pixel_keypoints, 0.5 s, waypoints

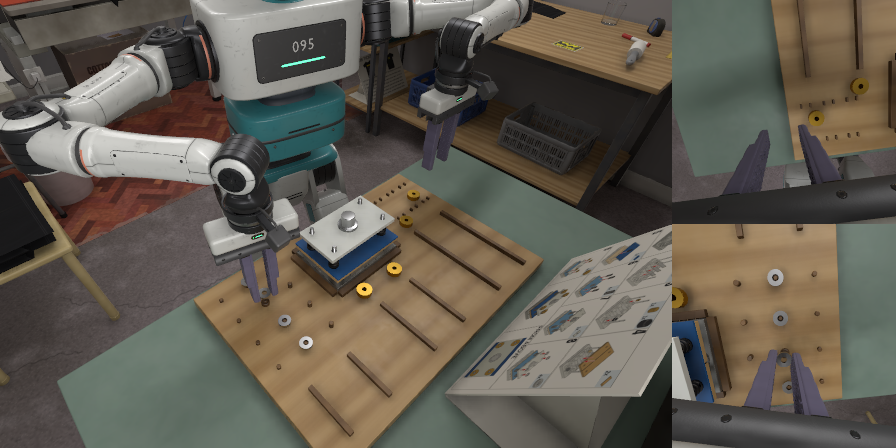R -123 112 689, -1 72 69, -89 31 -34, 20. L 222 -145 902, -1 72 69, -74 46 -50, 42. Base. Camera 619, 1 -72 -69

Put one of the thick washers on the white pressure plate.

R445439487460519488441529490 L608328500
